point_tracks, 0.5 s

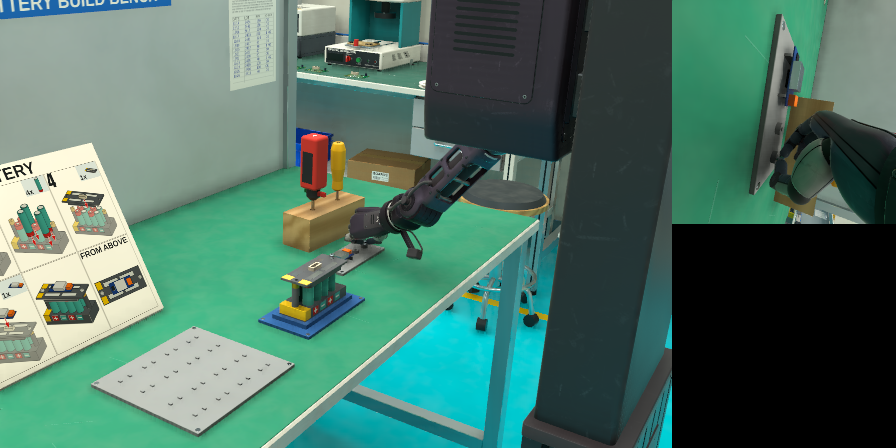R 57 36 1580, -1 34 94, -100 -4 0, 0, tips 15 29 90, 16 46 92, 6 37 58, -8 34 51, -18 34 46. Base. Camera 605, 3 -94 -35
0: (365.9, 220.8, 1.467)
1: (368.0, 241.0, 1.580)
2: (358.2, 240.7, 1.580)
3: (0.015, 0.029, 0.090)
4: (0.016, 0.046, 0.092)
5: (0.006, 0.037, 0.058)
6: (-0.008, 0.034, 0.051)
7: (-0.018, 0.034, 0.046)
base: (0.000, 0.000, 0.000)

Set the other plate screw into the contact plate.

0: (366.0, 208.3, 1.459)
1: (368.1, 229.5, 1.572)
2: (358.1, 229.1, 1.572)
3: (0.014, 0.032, 0.090)
4: (0.015, 0.044, 0.091)
6: (-0.008, 0.035, 0.052)
7: (-0.018, 0.033, 0.046)
